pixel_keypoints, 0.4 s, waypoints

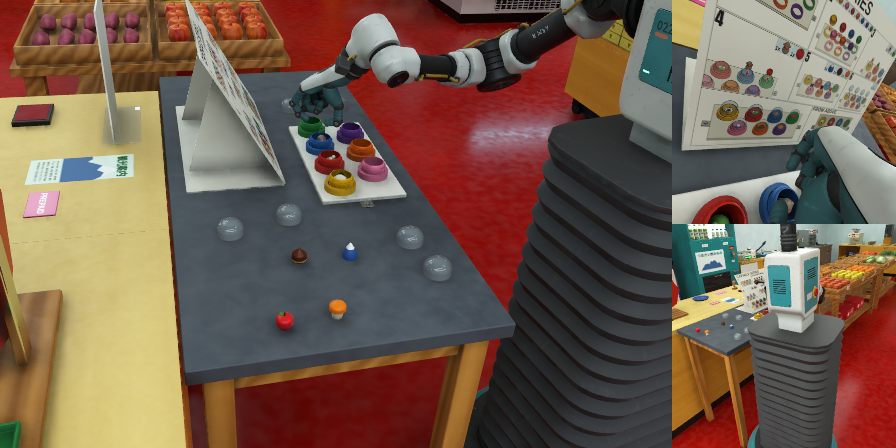R -40 -203 1333, -6 84 54, -91 -27 32, 20, tips 16 22 106, 17 72 108, 7 43 74, -10 41 66, -21 39 60. Base. Camera 1463, 5 -84 -55

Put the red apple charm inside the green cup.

R482268498490356498469348499t500500500i500500500m500500500l500500500 B500550607
